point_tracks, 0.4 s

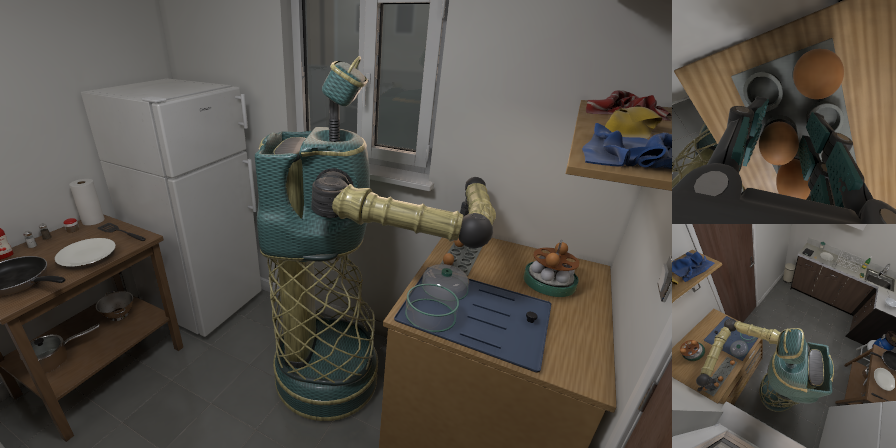R 609 40 1870, 0 88 47, 41 43 -81, 48. Base. Camera 956, 0 -88 -47
0: (470.2, 208.5, 1.813)
1: (461.3, 228.5, 1.897)
2: (471.0, 235.0, 1.843)
base: (0.000, 0.000, 0.000)

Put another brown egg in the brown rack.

0: (470.5, 207.7, 1.812)
1: (462.1, 228.1, 1.893)
2: (470.8, 233.9, 1.844)
